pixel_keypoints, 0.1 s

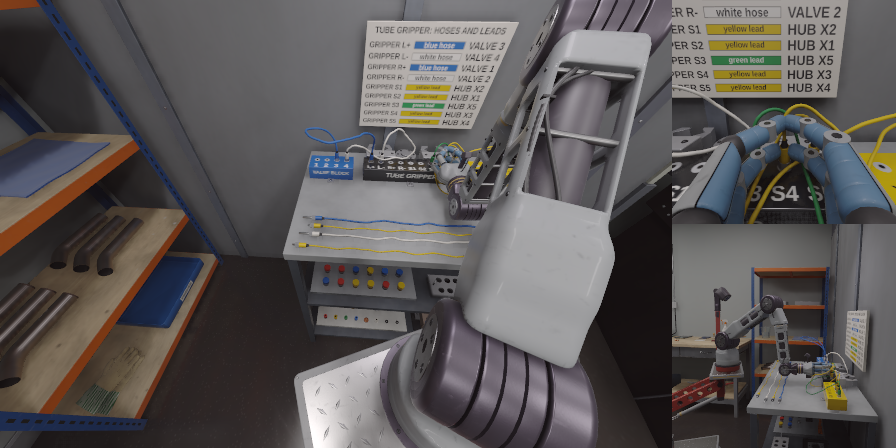R 378 -239 771, 7 -77 64, 100 4 -7, 0, tips 18 -3 146, 18 6 146, -18 11 145, -18 -11 146. Camera 500, 0 -68 -74

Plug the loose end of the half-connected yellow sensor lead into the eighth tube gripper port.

R617428500605395500611395500t500508493i500484489m500482491r500519490
